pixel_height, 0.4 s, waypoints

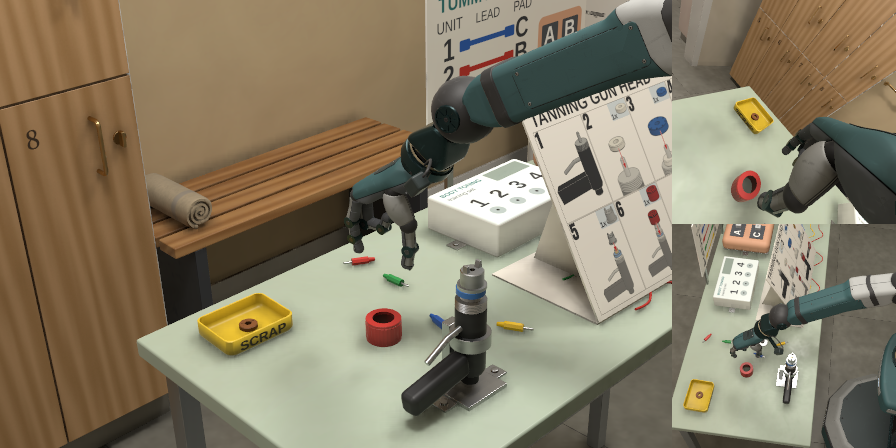R 31 571 1079, 0 100 0, -77 0 64, 42, tips 15 8 124, 15 85 126, 7 44 74. Camera 704, -2 44 90, 100 5 0

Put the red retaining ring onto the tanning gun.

R382317030500500500499t500500500i500500500m500500500
